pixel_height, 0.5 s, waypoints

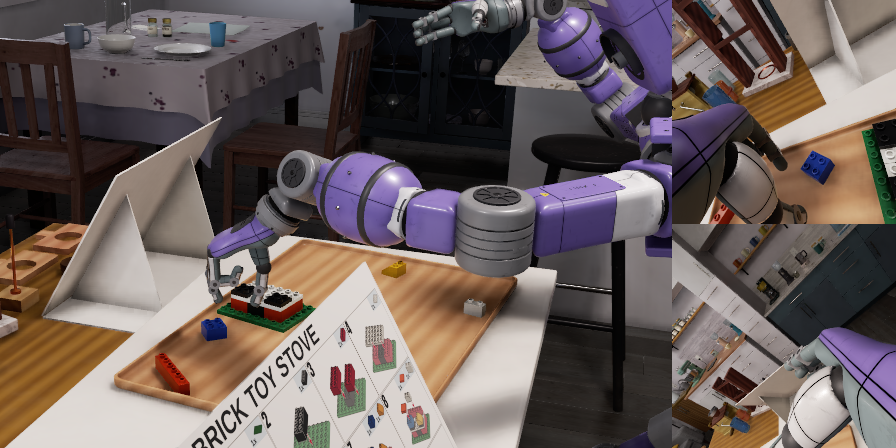R 207 263 1832, -53 21 -82, -82 12 56, 96, tips 15 -12 123, 21 106 124, 4 106 125, -13 107 122. L -129 596 1358, -1 100 2, 99 2 -11, 25, tips 15 -19 125, 15 -74 125, 7 -43 74, -10 -40 66. Base. Camera 680, 1 33 94, 100 -3 0

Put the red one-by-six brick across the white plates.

R446026417 L202317077498462498492t500498500i500504500m500500501r500500501 B500500500
